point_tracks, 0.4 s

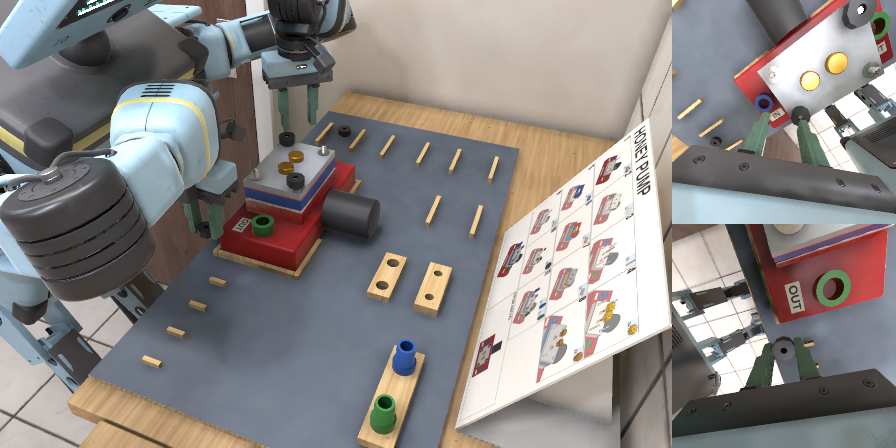R -204 4 859, -1 78 63, 91 27 -32, 28. L -67 -187 974, -2 79 62, -94 20 -29, 39. Base. Camera 626, 1 -78 -62
0: (193.8, 161.1, 0.784)
1: (192.6, 221.7, 0.867)
2: (218.3, 230.0, 0.852)
10: (295.9, 52.4, 0.900)
11: (281.8, 120.6, 0.965)
12: (313.2, 115.8, 0.982)
base: (0.000, 0.000, 0.000)

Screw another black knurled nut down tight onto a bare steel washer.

0: (206.4, 116.9, 0.769)
1: (203.9, 186.9, 0.844)
2: (230.0, 187.3, 0.844)
10: (316.4, 44.2, 0.913)
11: (303.6, 114.2, 0.973)
12: (329.8, 105.5, 1.001)
